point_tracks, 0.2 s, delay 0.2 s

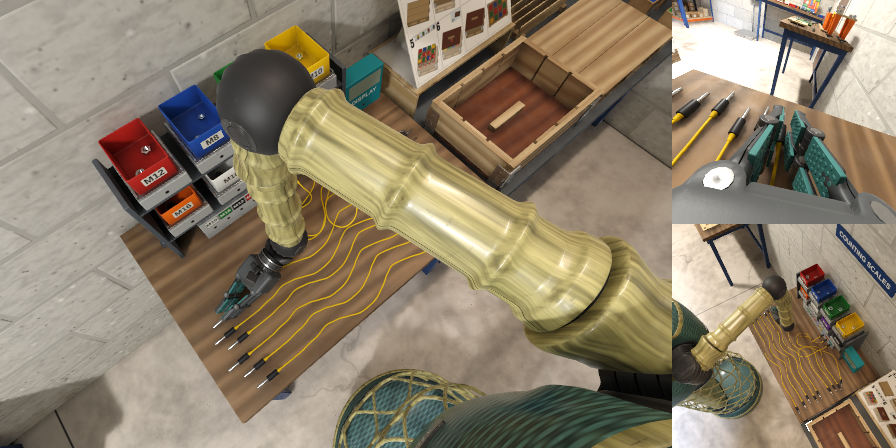R -256 205 935, -64 75 17, -69 -66 31, 12. Camera 984, -2 -40 -92
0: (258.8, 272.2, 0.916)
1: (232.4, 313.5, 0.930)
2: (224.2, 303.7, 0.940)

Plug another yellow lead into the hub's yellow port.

0: (265.9, 262.0, 0.887)
1: (232.4, 297.7, 0.909)
2: (228.4, 290.8, 0.916)
